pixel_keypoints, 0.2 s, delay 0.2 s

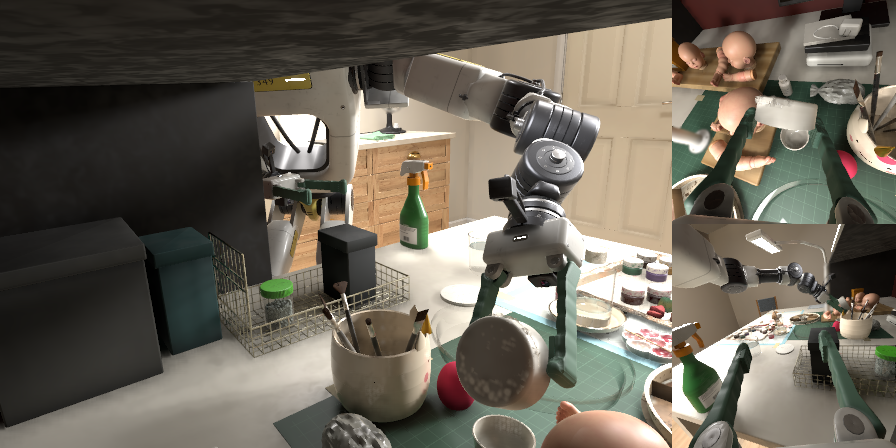R -25 -72 988, 77 14 -62, -63 24 -73, 106. L 177 141 447, -35 80 -49, -61 20 76, 82. Camera 377, -5 -96 -27

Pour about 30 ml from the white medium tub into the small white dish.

R450442503505441503468456503 L691540498638686484719687506
